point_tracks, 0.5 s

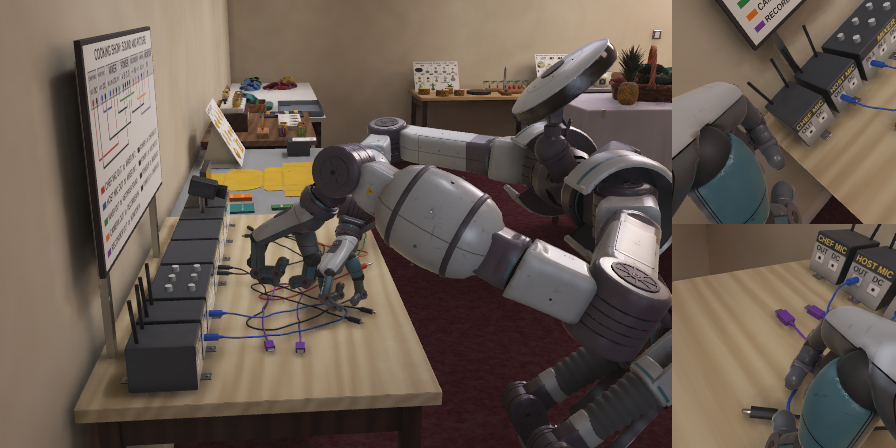R 25 195 1614, 23 97 4, -76 20 -62, 13, tips 24 35 133, 26 82 135, 9 54 93. L -90 111 1211, 0 95 30, 96 8 -28, 6, tips 24 -39 133, 26 -77 135, 9 -54 93. Base. Camera 702, 0 -95 -30
0: (334.2, 257.2, 1.609)
1: (351.4, 305.9, 1.624)
2: (340.6, 309.9, 1.604)
3: (0.024, 0.035, 0.133)
4: (0.026, 0.082, 0.135)
5: (0.009, 0.054, 0.093)
10: (281.0, 220.7, 1.175)
11: (289.7, 287.9, 1.208)
12: (275.8, 286.3, 1.215)
13: (0.024, -0.039, 0.133)
14: (0.026, -0.077, 0.135)
15: (0.009, -0.054, 0.093)
base: (0.000, 0.000, 0.000)

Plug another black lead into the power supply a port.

0: (338.7, 272.1, 1.610)
1: (355.5, 320.8, 1.626)
2: (344.7, 324.9, 1.605)
4: (0.025, 0.082, 0.135)
10: (281.1, 220.5, 1.176)
11: (289.7, 287.7, 1.208)
12: (275.9, 286.1, 1.215)
